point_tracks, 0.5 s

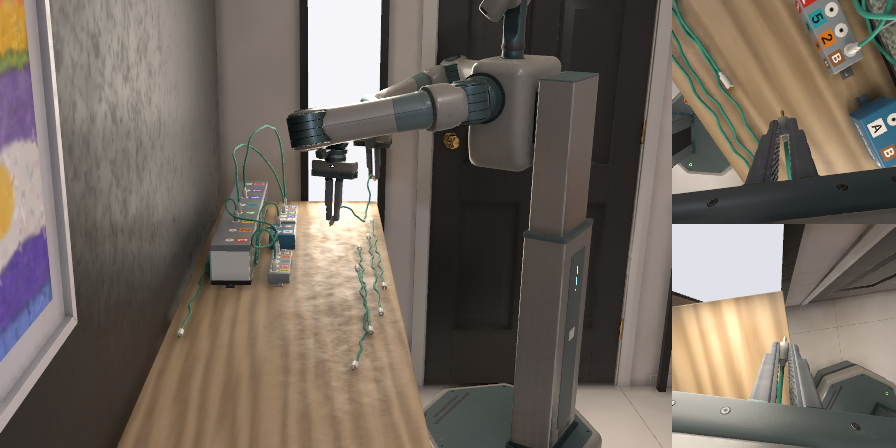R 135 -175 3001, 5 87 49, 96 9 -26, 12. L -10 -22 2489, -4 98 20, -93 -11 34, 12. Base. Camera 827, 1 -96 -29
0: (371.9, 143.0, 2.943)
1: (368.6, 173.6, 3.005)
2: (377.4, 174.2, 2.997)
10: (333.4, 175.2, 2.465)
11: (326.6, 214.8, 2.495)
12: (336.8, 216.0, 2.484)
base: (0.000, 0.000, 0.000)

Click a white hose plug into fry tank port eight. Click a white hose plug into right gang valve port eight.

0: (357.7, 145.1, 2.940)
1: (354.3, 178.2, 2.978)
2: (359.3, 179.0, 2.969)
10: (328.0, 168.2, 2.491)
11: (324.6, 205.6, 2.540)
12: (331.3, 205.8, 2.539)
